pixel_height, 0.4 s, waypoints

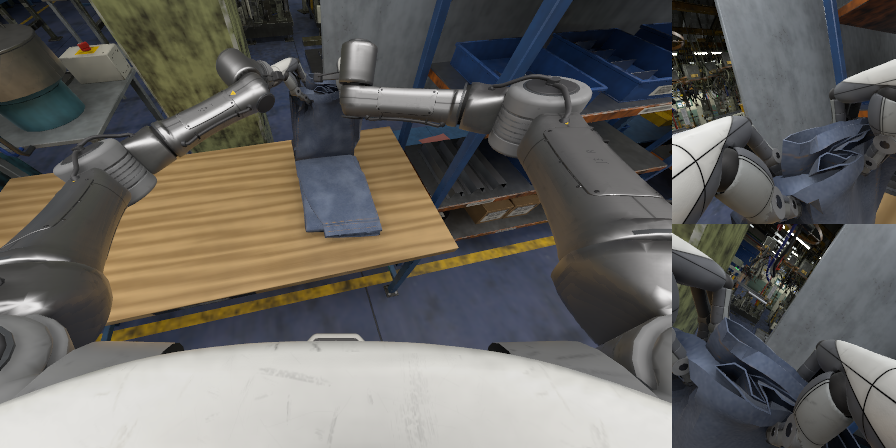R 19 373 715, -5 93 35, 0 -35 94, 10, tips 15 28 135, 26 54 136, 7 55 137, -11 52 131. L -84 372 719, 53 82 24, -22 40 -89, 8, tips 15 -30 136, 26 -53 135, 8 -55 137, -11 -52 132. Base. Head 0 57. Camera 693, 0 84 54, 100 0 0

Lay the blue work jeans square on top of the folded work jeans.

R343103303502496500490t502520495i498493497m499493497r500499500 L310103304503498500492t503478494i497508497m499507497r500501500 B500500500 E500500
